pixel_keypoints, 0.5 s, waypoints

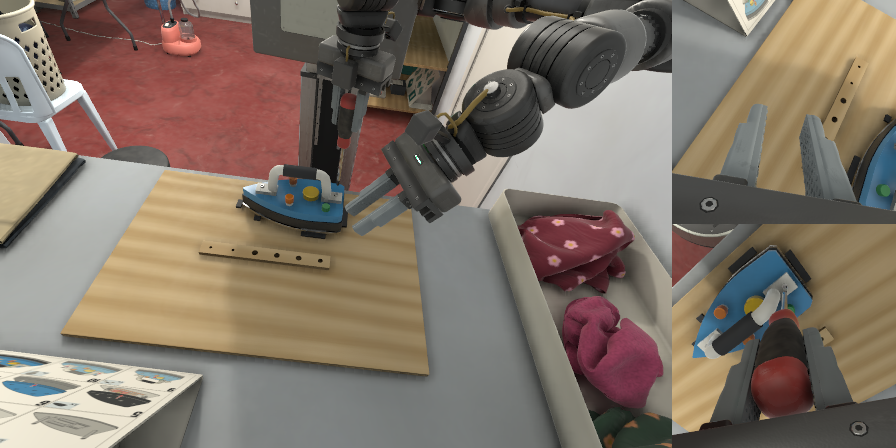R 19 -185 586, -11 65 75, 87 43 -24, 29. L 32 -10 451, -76 55 36, -26 -75 61, 26. Camera 1367, 11 -65 -75

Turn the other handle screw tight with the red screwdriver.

R520241504504344497515349510 L598406500517469499527505499
